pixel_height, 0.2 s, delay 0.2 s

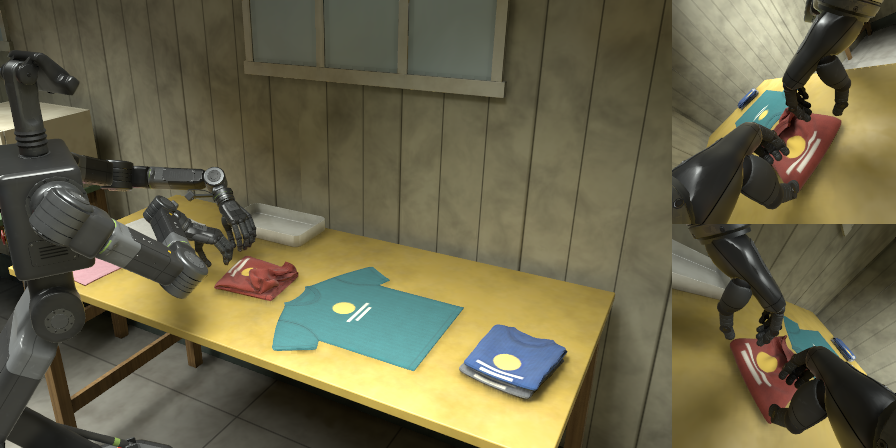R -362 822 1670, 21 98 2, 97 -21 12, 38, tips 15 20 124, 21 73 125, 4 73 125, -12 74 122, -28 76 109. L -319 822 1773, 12 98 -16, -58 20 79, 38, tips 15 -21 124, 21 -74 126, 4 -73 126, -12 -74 122, -28 -76 110. Base. Camera 905, -1 39 92, 100 2 0

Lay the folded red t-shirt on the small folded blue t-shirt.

R217265068501501499501t500499501i501500500m500499500r500500500l500500500 L237249068499500499501t500500500i500501499m500500500r500500500 B500500500
